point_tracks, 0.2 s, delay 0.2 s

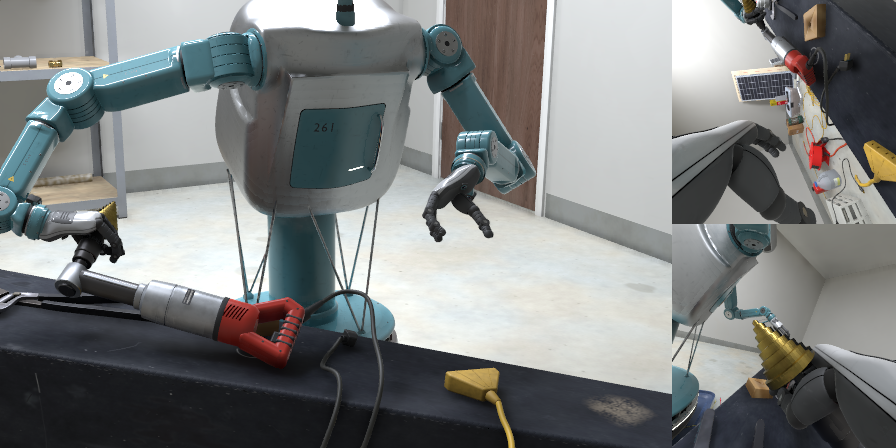R -413 57 1780, 56 68 48, 82 -39 -41, 0, tips 15 51 114, 25 52 126, 4 45 120. L 225 15 1690, 27 77 -58, 92 -2 40, 85, tips 15 3 124, 21 -96 125, 4 -97 125. Camera 1101, 0 -96 -27
0: (69.7, 209.6, 1.722)
1: (110.3, 255.4, 1.784)
2: (118.0, 251.4, 1.775)
3: (0.015, 0.051, 0.114)
4: (0.025, 0.052, 0.126)
5: (0.004, 0.045, 0.120)
10: (439.2, 181.5, 1.759)
11: (487.0, 230.8, 1.711)
12: (436.2, 232.4, 1.669)
13: (0.015, 0.003, 0.124)
14: (0.021, -0.096, 0.125)
15: (0.004, -0.097, 0.125)

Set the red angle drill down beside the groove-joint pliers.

0: (64.4, 227.3, 1.717)
1: (94.8, 274.6, 1.789)
2: (104.0, 271.7, 1.784)
3: (0.012, 0.050, 0.115)
4: (0.024, 0.054, 0.126)
5: (0.004, 0.046, 0.121)
10: (439.4, 181.1, 1.760)
11: (487.2, 230.3, 1.711)
12: (436.2, 231.9, 1.670)
14: (0.022, -0.097, 0.125)
15: (0.005, -0.097, 0.125)
